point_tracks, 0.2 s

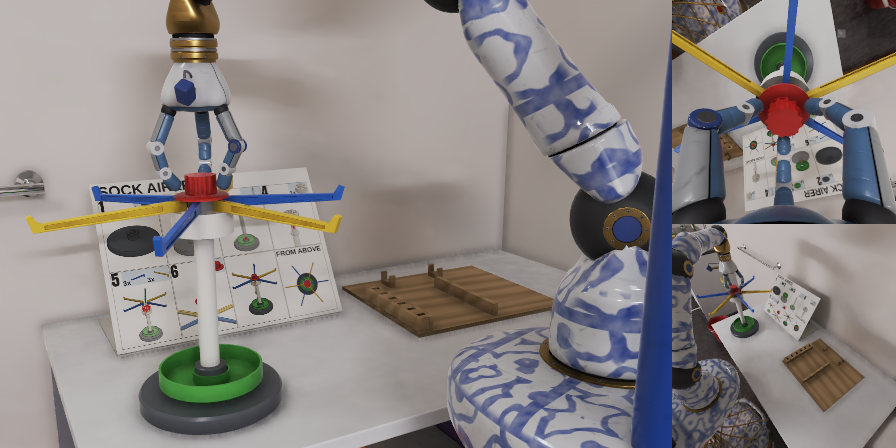R -180 -62 897, 1 97 23, -89 -10 44, 54, tips 0 -35 146, 30 18 146, -30 17 146. Base. Camera 1217, -1 -98 -22
0: (194.9, 84.1, 0.869)
1: (222.6, 178.4, 0.881)
2: (177.6, 174.5, 0.914)
3: (0.000, -0.035, 0.146)
4: (0.030, 0.018, 0.146)
5: (-0.030, 0.017, 0.146)
base: (0.000, 0.000, 0.000)

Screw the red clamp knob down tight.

0: (193.6, 84.2, 0.870)
1: (226.8, 176.1, 0.898)
2: (170.5, 176.9, 0.896)
3: (0.000, -0.036, 0.146)
4: (0.030, 0.017, 0.146)
5: (-0.031, 0.017, 0.146)
